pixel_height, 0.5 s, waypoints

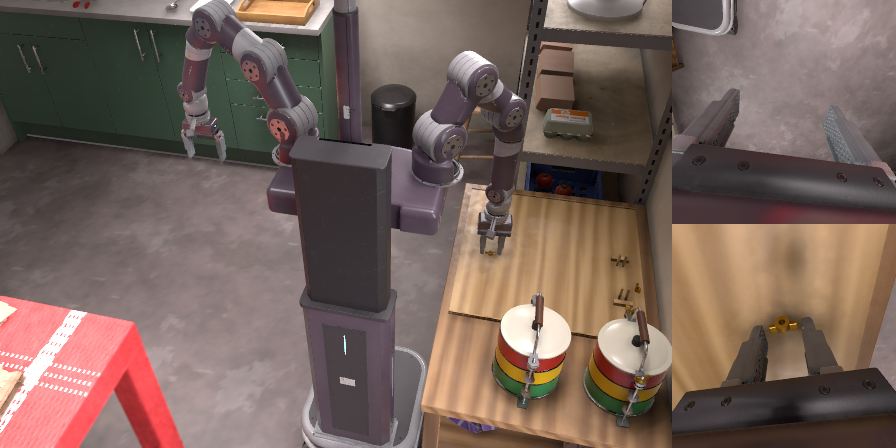R 398 1371 1396, -1 100 -2, -99 0 17, 40. L -452 1130 1607, 0 100 0, -96 0 27, 94. Base. Camera 1396, -3 67 75, 100 5 0

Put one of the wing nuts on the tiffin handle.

R490250016 L206153266 B500500500
